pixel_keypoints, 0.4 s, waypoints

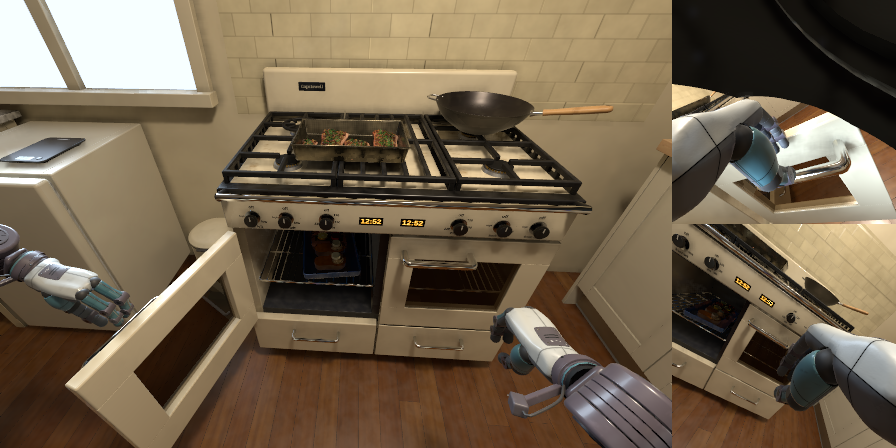R 331 243 594, 5 55 83, 10 -83 54, 18, tips 21 39 153, 30 77 155, 6 77 154. L -507 211 671, 33 77 55, -94 22 26, 35, tips 21 -30 153, 30 -86 154, 6 -85 154. Base. Head 22 37. Camera 1322, 0 -80 -60

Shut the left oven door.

R695658501666694504663669498t500500500i500500500m500501500 L244611551277661544292657548t500499500i500499500 B500500500
